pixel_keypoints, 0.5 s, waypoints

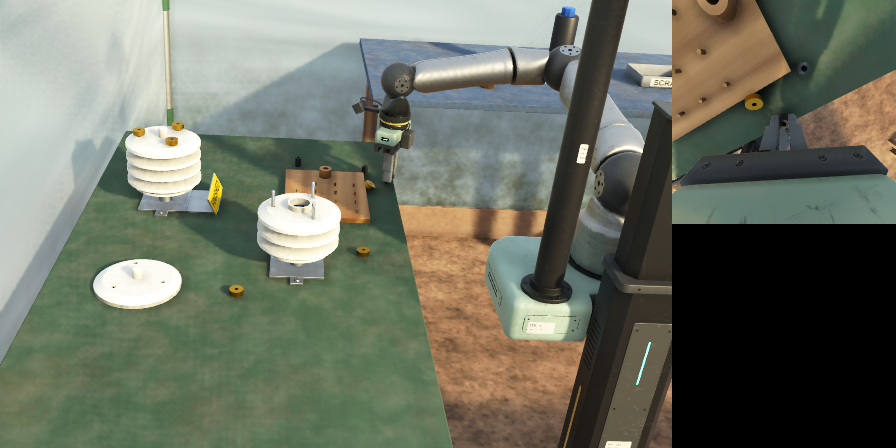R 120 -112 1808, -6 88 47, 39 -42 82, 12. Base. Camera 774, 6 -88 -47

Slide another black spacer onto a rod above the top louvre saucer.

R519336403514420408517414404 B500500500
